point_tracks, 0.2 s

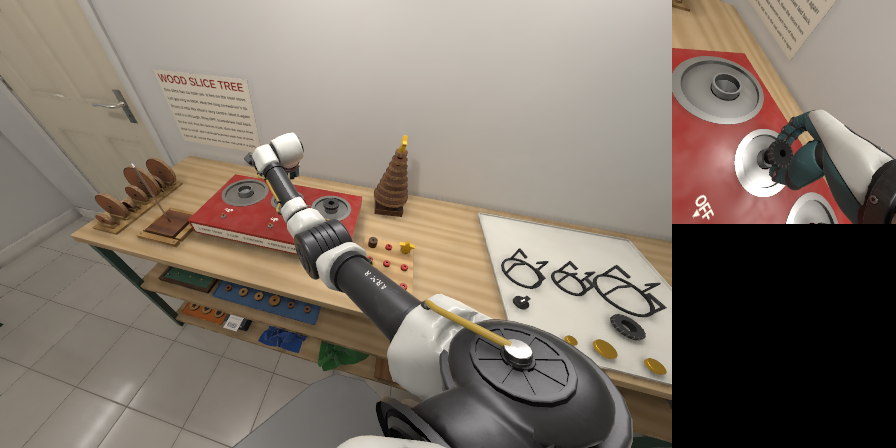R -178 -127 812, -4 71 70, -27 -68 68, 39, tips 15 19 124, 24 73 125, 6 73 126, -10 42 56, -22 42 51. Base. Head -36 41. Camera 611, 4 -71 -70
0: (280.6, 156.1, 0.728)
1: (285.9, 192.1, 0.792)
2: (283.9, 182.5, 0.832)
3: (0.015, 0.019, 0.124)
4: (0.024, 0.073, 0.125)
5: (0.006, 0.073, 0.126)
6: (-0.010, 0.042, 0.056)
7: (-0.022, 0.042, 0.051)
base: (0.000, 0.000, 0.000)
head: (-0.620, 0.723)

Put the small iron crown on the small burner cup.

0: (280.9, 162.0, 0.744)
1: (285.8, 195.6, 0.813)
2: (284.3, 188.3, 0.843)
3: (0.015, 0.034, 0.122)
4: (0.023, 0.066, 0.124)
5: (0.006, 0.065, 0.123)
6: (-0.010, 0.043, 0.056)
